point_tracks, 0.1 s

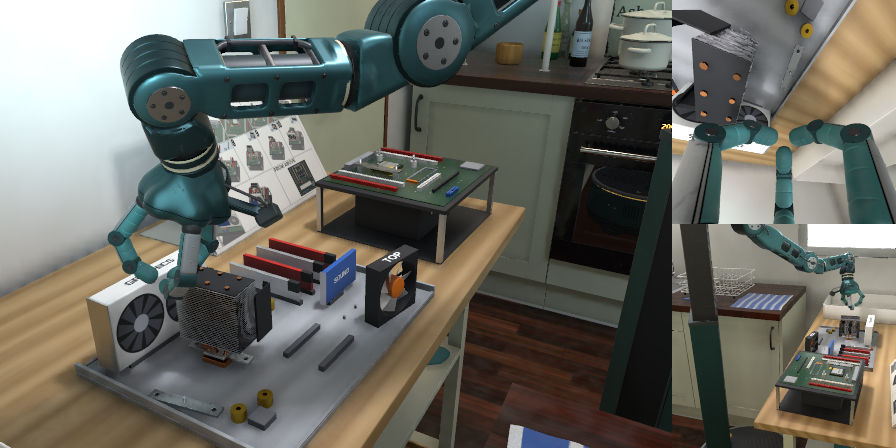R -195 71 664, -32 90 31, -49 12 -87, 15, tips 0 -17 136, 13 8 136, -13 8 136. Base. Camera 488, 0 -91 -41
0: (186.7, 188.0, 0.627)
1: (172.4, 282.5, 0.679)
2: (149.3, 289.2, 0.649)
3: (0.000, -0.017, 0.136)
4: (0.013, 0.008, 0.136)
5: (-0.013, 0.008, 0.136)
base: (0.000, 0.000, 0.000)

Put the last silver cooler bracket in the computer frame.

0: (185.9, 191.2, 0.625)
1: (170.4, 285.0, 0.678)
2: (150.7, 294.1, 0.645)
4: (0.013, 0.007, 0.135)
5: (-0.013, 0.007, 0.136)
